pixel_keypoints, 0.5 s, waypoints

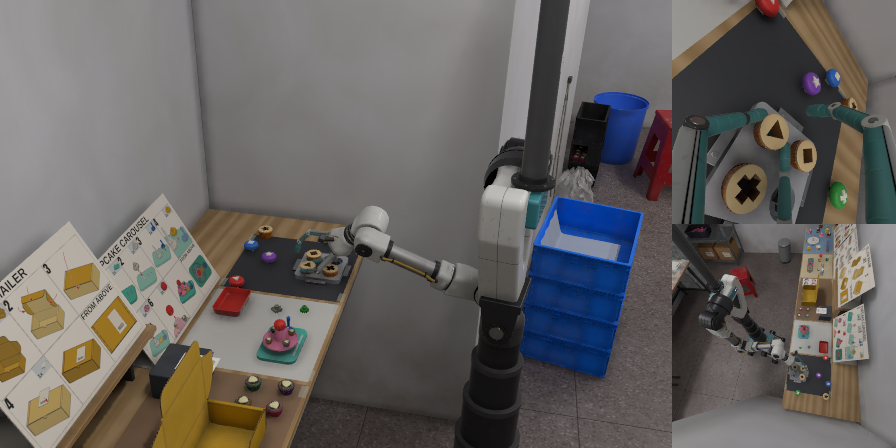R -90 111 2209, -65 38 66, 19 -75 63, 53, tips 0 -31 200, 34 19 199, -25 16 200. Base. Camera 2015, 0 -87 -49

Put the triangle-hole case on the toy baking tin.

R495533500466572499471539502t500494500i504503500m495503500 B500500500
